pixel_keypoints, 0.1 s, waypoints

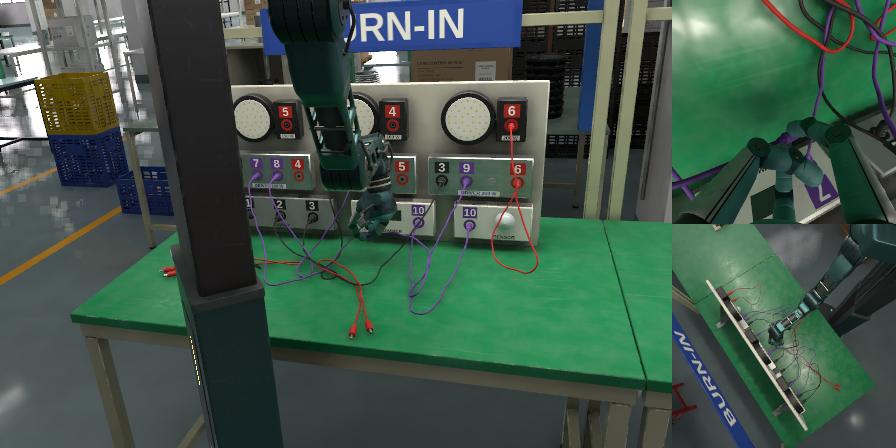R 82 35 1515, -16 72 67, -52 -64 56, 20, tips 0 30 106, 11 6 148, -11 7 149. Base. Camera 676, -7 -92 -39

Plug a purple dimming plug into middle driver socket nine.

R541465499534524501528511498t500500500i479488484m521488484 B500500501
